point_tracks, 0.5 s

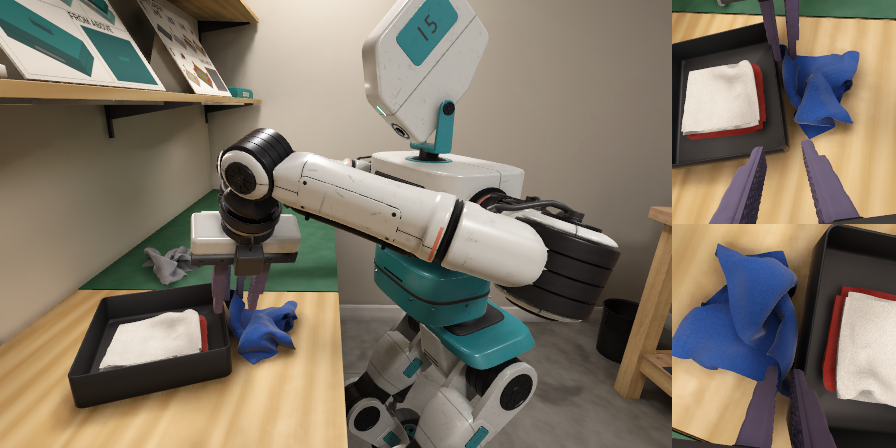R -210 140 758, -9 97 22, -93 0 -37, 14. L -152 117 561, -27 70 66, 93 1 37, 38. Base. Camera 443, 2 -95 -31
0: (234.1, 235.1, 0.731)
1: (240.8, 291.1, 0.764)
2: (223.5, 292.1, 0.751)
10: (243.2, 248.7, 0.481)
11: (254.0, 299.0, 0.571)
12: (214.3, 301.6, 0.550)
base: (0.000, 0.000, 0.000)

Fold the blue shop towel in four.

0: (235.5, 239.8, 0.735)
1: (241.2, 295.2, 0.767)
2: (226.0, 296.3, 0.756)
10: (243.2, 248.7, 0.481)
11: (254.0, 298.9, 0.571)
12: (214.3, 301.6, 0.550)
